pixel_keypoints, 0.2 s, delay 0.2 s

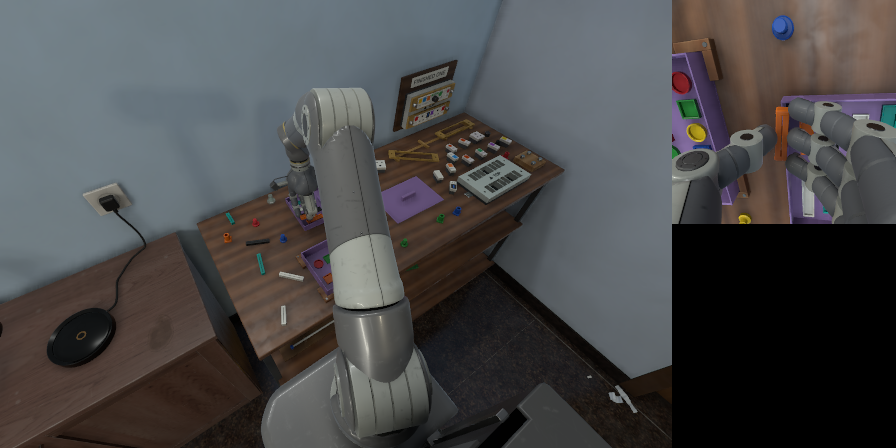R -96 -43 1028, 6 74 67, -39 -60 70, 9, tips 0 -19 175, 30 13 178, 0 13 178, -30 13 178. Base. Camera 843, 0 -65 -76

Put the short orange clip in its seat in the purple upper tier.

R472433544478476544476473537t500509497i500496499m500496499r500496499 B500500500
